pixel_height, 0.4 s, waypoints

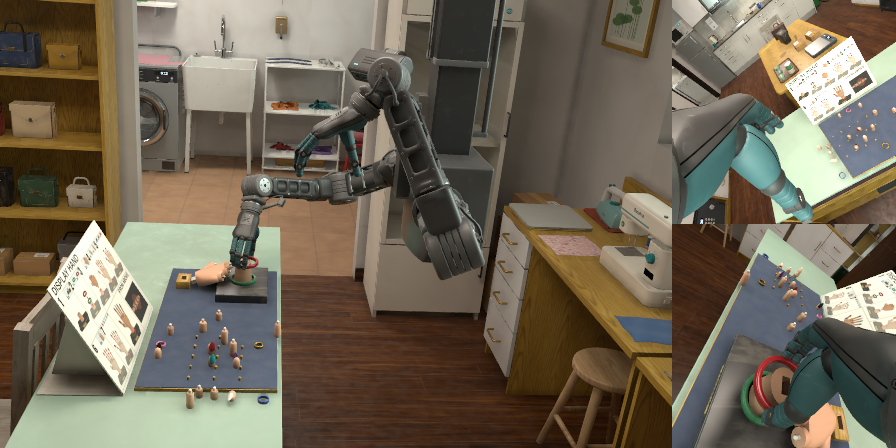R -204 872 1964, -4 100 0, -18 -1 -98, 72, tips 15 5 124, 21 91 125, 4 92 125, -12 87 122. L 14 419 1414, 0 100 0, 100 0 7, 96, tips 15 12 123, 21 -106 124, 4 -106 125, -13 -107 122. Base. Camera 980, 2 35 94, 100 -7 0

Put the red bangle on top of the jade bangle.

R246264089500500500485t499516500i500491501m500494499r500500500 L328169562 B500499500
